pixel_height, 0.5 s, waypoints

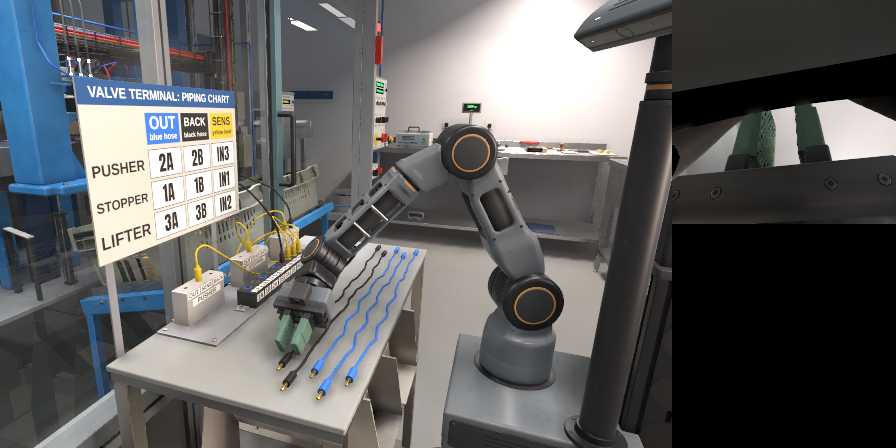R -73 381 643, -28 52 -81, 94 -1 -33, 19. Base. Camera 408, 0 26 97, 100 -1 0

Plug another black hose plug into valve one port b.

R287348021500500500500 B500500500
